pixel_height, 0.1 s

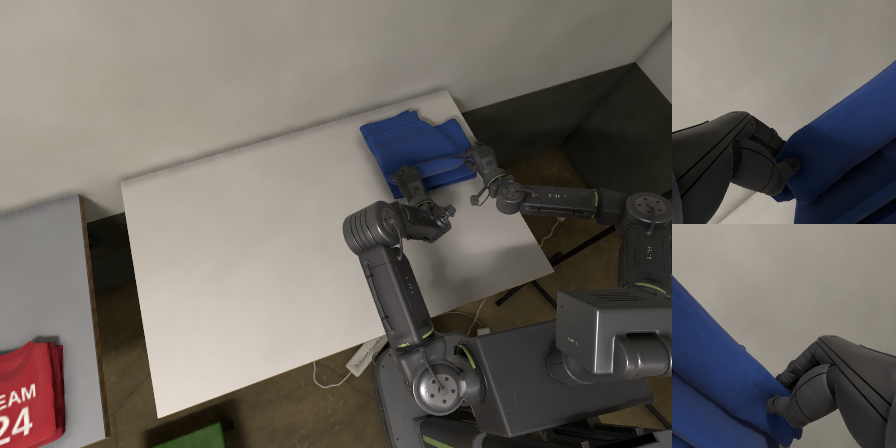R 394 1000 656, -23 74 63, -26 -67 70, 2, tips 12 25 104, 18 40 105, 3 41 107, -11 39 103, -24 72 93. L 208 1002 585, -22 74 63, 25 67 -70, 0, tips 20 -39 100, 18 -53 106, 8 -50 106, -11 -43 103, -23 -44 92. Base. Camera 1080, 1 92 40, 100 -1 0

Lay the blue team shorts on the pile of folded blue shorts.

R464157074500500500498t507543473i495475484m503485490r500500500l500501500 L404178071500500500500t499472480i498529486m497515492r500501500l500500500
